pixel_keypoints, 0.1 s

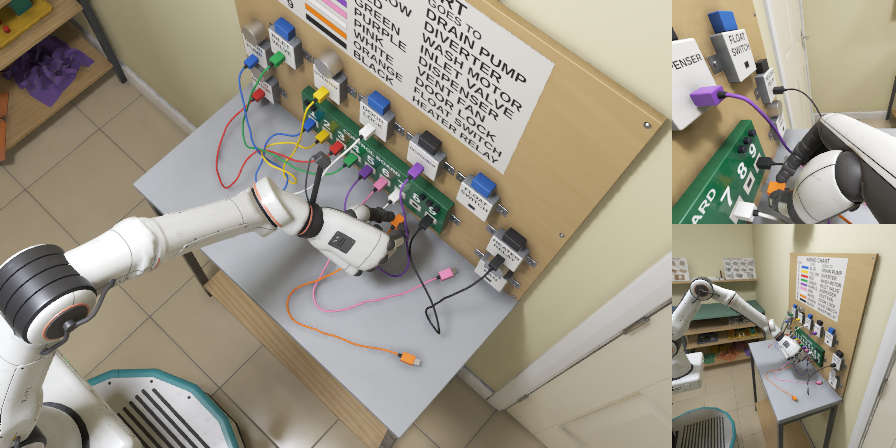R 112 -2 1353, 50 -19 84, 68 68 -25, 2, tips 20 51 177, 22 84 179, 9 64 88, -15 61 79, -31 60 72. Base. Camera 1368, -1 -38 -92

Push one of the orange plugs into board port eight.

R533510501558487500564494501t503522493i503479493m500500500r500500500l501500500 B500500500
